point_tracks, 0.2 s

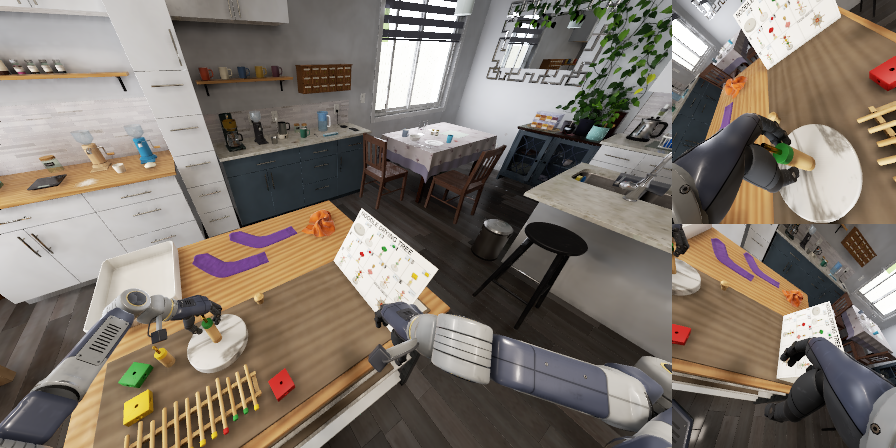R 122 262 505, 0 80 61, -26 -58 77, 70, tips 15 5 125, 24 90 126, 6 89 125, -10 40 66, -22 39 60. L -415 325 722, -1 80 60, -71 42 -57, 34, tips 17 -22 125, 24 -72 126, 7 -72 125, -10 -42 57, -22 -41 51. Base. Head 0 37. Camera 1706, 0 -79 -61
0: (398.0, 309.0, 0.433)
1: (398.4, 359.9, 0.471)
2: (380.7, 320.7, 0.540)
3: (0.015, 0.005, 0.125)
4: (0.024, 0.090, 0.126)
5: (0.006, 0.089, 0.125)
6: (-0.010, 0.040, 0.066)
7: (-0.022, 0.039, 0.060)
10: (192.4, 302.0, 0.650)
11: (197.4, 329.8, 0.707)
12: (214.9, 318.4, 0.738)
13: (0.017, -0.022, 0.125)
14: (0.024, -0.072, 0.126)
15: (0.007, -0.072, 0.125)
16: (-0.010, -0.042, 0.057)
17: (-0.022, -0.041, 0.051)
base: (0.000, 0.000, 0.000)
head: (0.001, 0.650)

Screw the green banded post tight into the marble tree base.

0: (398.2, 309.1, 0.432)
1: (398.6, 360.0, 0.471)
2: (380.9, 320.8, 0.539)
4: (0.024, 0.090, 0.125)
5: (0.006, 0.088, 0.125)
7: (-0.021, 0.039, 0.060)
10: (192.9, 301.9, 0.649)
11: (199.8, 331.9, 0.701)
12: (213.9, 315.8, 0.743)
13: (0.016, -0.020, 0.125)
14: (0.024, -0.073, 0.125)
15: (0.007, -0.073, 0.125)
16: (-0.010, -0.041, 0.062)
17: (-0.021, -0.040, 0.056)
